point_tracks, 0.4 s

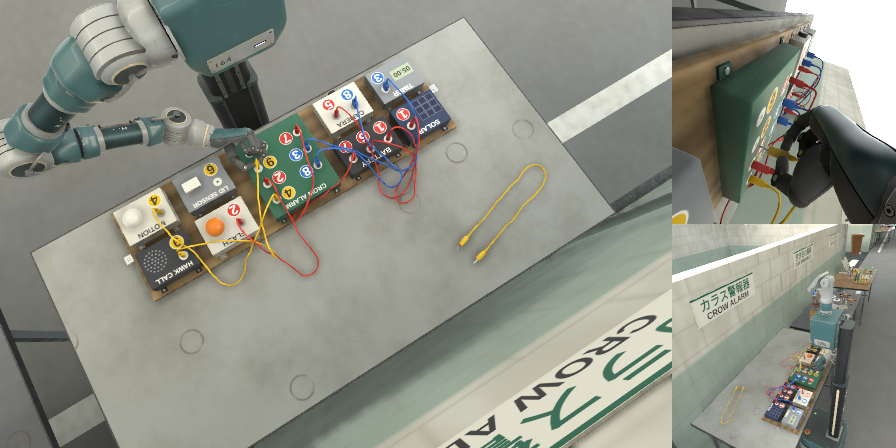R -196 -151 1183, 60 77 23, 75 -64 18, 1, tips 18 35 106, 20 56 108, 7 45 63, -10 43 56, -22 42 51. Base. Camera 1187, 0 -24 -97
0: (228.3, 126.3, 1.155)
1: (255.5, 166.9, 1.181)
2: (261.8, 161.9, 1.184)
3: (0.018, 0.035, 0.106)
4: (0.020, 0.056, 0.108)
5: (0.007, 0.045, 0.063)
6: (-0.010, 0.043, 0.056)
7: (-0.022, 0.042, 0.051)
base: (0.000, 0.000, 0.000)

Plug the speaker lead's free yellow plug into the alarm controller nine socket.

0: (228.3, 127.7, 1.157)
1: (255.9, 167.8, 1.184)
2: (261.9, 163.0, 1.187)
3: (0.019, 0.043, 0.102)
4: (0.021, 0.048, 0.104)
5: (0.007, 0.044, 0.063)
6: (-0.011, 0.043, 0.055)
7: (-0.021, 0.042, 0.051)
